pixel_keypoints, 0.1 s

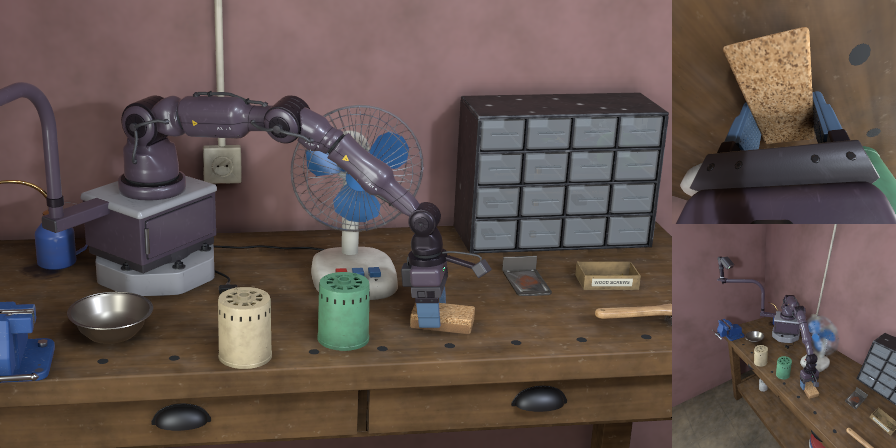R 176 161 2044, 10 93 34, -23 36 -91, 61. Camera 923, 1 -93 -37

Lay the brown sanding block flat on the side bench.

R589540500599611507589651493
